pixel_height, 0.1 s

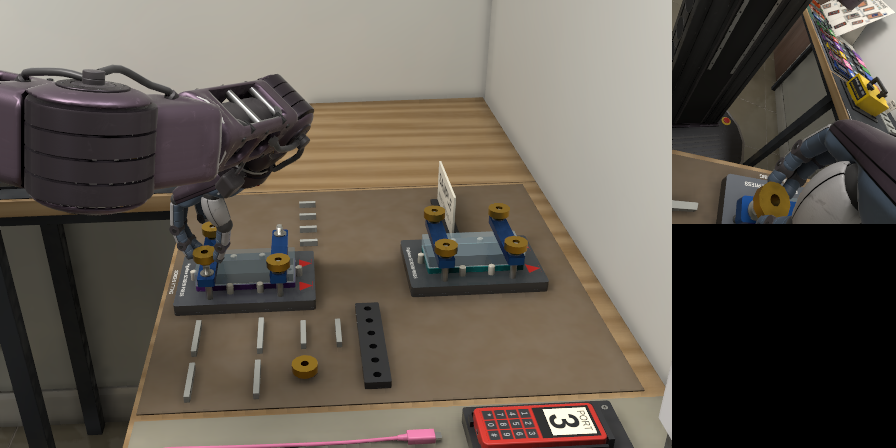R -160 458 782, 0 100 0, -89 0 46, 20, tips 12 22 104, 20 55 106, 6 54 105, -9 35 48, -18 35 43. Base. Camera 537, -1 48 88, 100 2 0

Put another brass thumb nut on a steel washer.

R204250078500500500486t502512497i499493498m500496498r500500500l501499501 B500500500
